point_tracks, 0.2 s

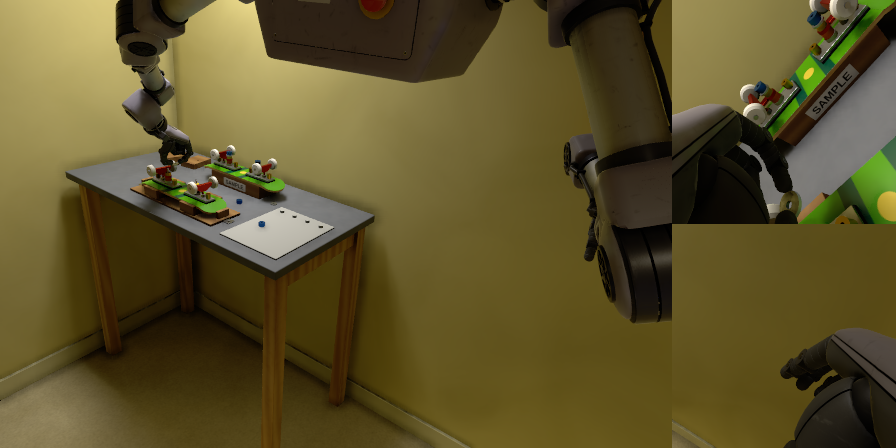R 467 34 824, -8 90 43, 57 -31 76, 96, tips 15 -12 123, 26 105 124, 5 106 125, -16 106 122, -40 102 103. L -482 -181 1372, -25 77 58, -59 36 -73, 6, tips 15 -30 109, 22 -58 110, 5 -44 68, -12 -41 61, -27 -39 54. Base. Camera 1348, 8 -90 -43
0: (616.9, 179.4, 0.773)
1: (588.9, 253.5, 0.780)
2: (598.1, 231.7, 0.868)
3: (0.015, -0.012, 0.123)
4: (0.026, 0.105, 0.124)
5: (0.005, 0.106, 0.125)
6: (-0.016, 0.106, 0.122)
7: (-0.040, 0.102, 0.103)
10: (176.3, 126.8, 1.302)
11: (170.9, 163.8, 1.363)
12: (178.2, 161.5, 1.382)
13: (0.015, -0.030, 0.109)
14: (0.022, -0.058, 0.110)
15: (0.005, -0.044, 0.068)
16: (-0.012, -0.041, 0.061)
17: (-0.027, -0.039, 0.054)
base: (0.000, 0.000, 0.000)

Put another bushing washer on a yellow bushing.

0: (616.9, 179.4, 0.773)
1: (589.0, 253.5, 0.780)
2: (598.1, 231.7, 0.868)
10: (168.1, 128.0, 1.304)
11: (163.6, 164.2, 1.368)
12: (169.3, 162.4, 1.383)
13: (0.015, -0.034, 0.108)
14: (0.022, -0.054, 0.108)
17: (-0.027, -0.039, 0.053)
